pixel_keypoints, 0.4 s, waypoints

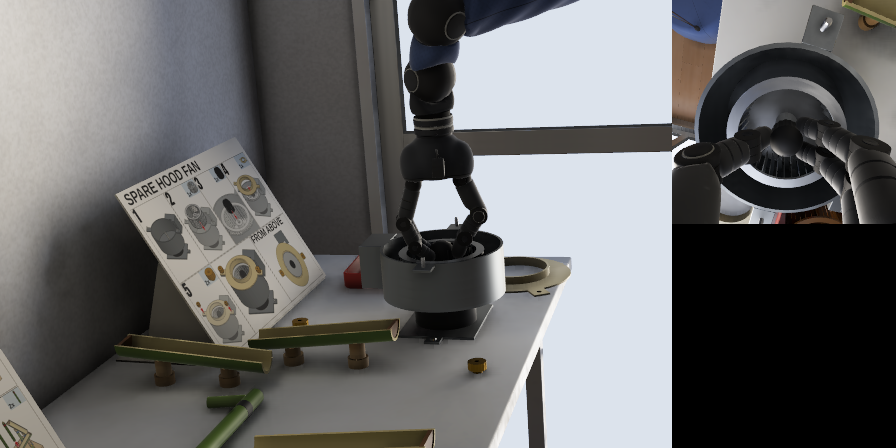R 165 35 1727, 10 96 26, -99 7 13, 24, tips 0 -23 176, 15 22 178, -15 24 177. Base. Camera 1412, -9 -96 -26

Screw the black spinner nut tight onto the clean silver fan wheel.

R599418500620528505589536495t500496500i500505500m500505500 B500500500
